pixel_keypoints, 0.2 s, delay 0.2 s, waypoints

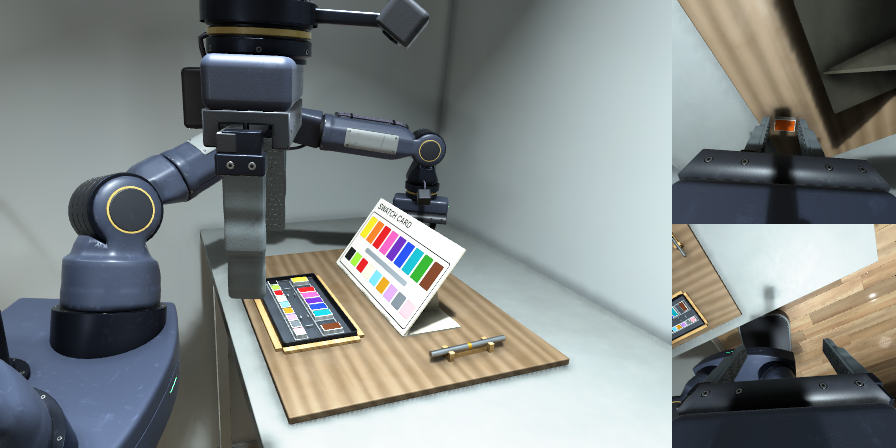R -51 12 338, -4 95 31, 1 31 -95, 110. L 171 59 1050, -4 95 32, -98 -10 19, 39. Base. Camera 406, 4 -95 -31

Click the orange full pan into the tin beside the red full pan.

R423251498435483498408584498 L583455499574535496583536502 B500500500
